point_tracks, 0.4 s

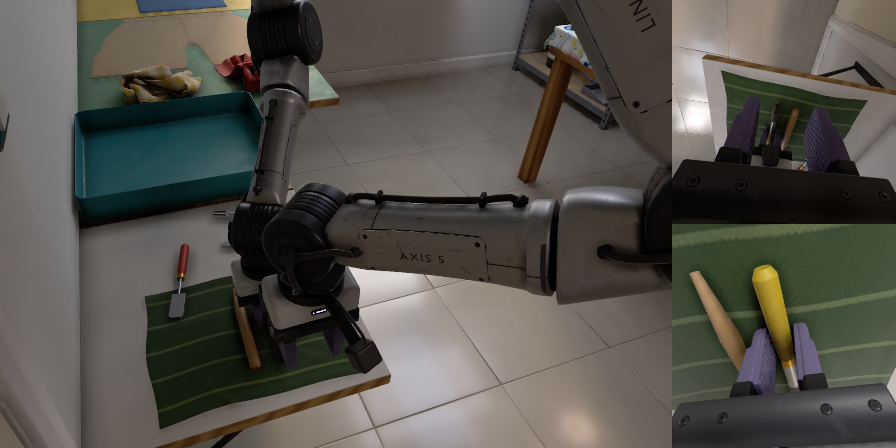R -112 141 861, -4 77 64, 94 -18 28, 21. L -30 140 618, -4 77 64, -93 21 -31, 44. Base. Camera 677, 4 -77 -64
0: (262.8, 255.8, 0.784)
1: (253.9, 312.3, 0.855)
2: (278.3, 306.7, 0.867)
10: (310.1, 269.5, 0.542)
11: (283.0, 350.1, 0.609)
12: (334.5, 335.1, 0.628)
base: (0.000, 0.000, 0.000)

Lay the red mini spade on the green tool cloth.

0: (258.2, 238.5, 0.767)
1: (244.9, 298.6, 0.836)
2: (279.0, 291.2, 0.851)
10: (310.0, 269.4, 0.542)
11: (283.0, 350.0, 0.609)
12: (334.5, 335.0, 0.628)
